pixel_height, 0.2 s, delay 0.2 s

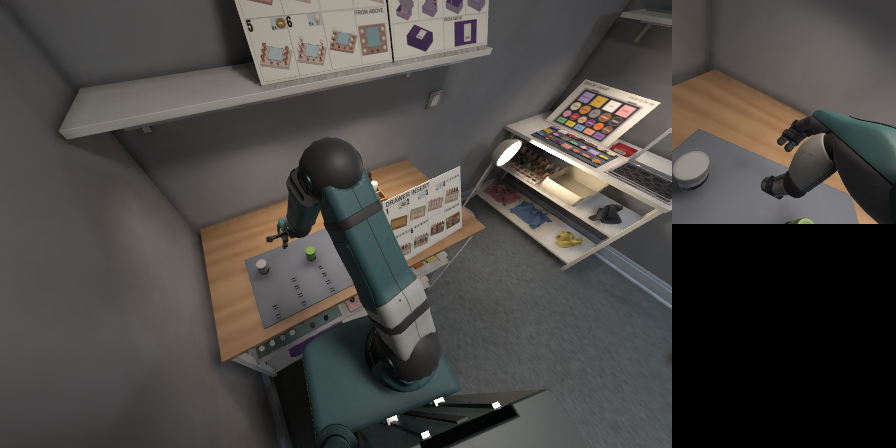R -208 728 504, -24 97 -8, -31 1 95, 51, tips 15 14 125, 24 80 126, 6 80 126. Base. Head -16 51. Camera 859, 0 78 62, 100 0 0

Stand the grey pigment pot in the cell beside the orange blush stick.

R260253126501478500501t500500500i500501500m500500500 B500500500
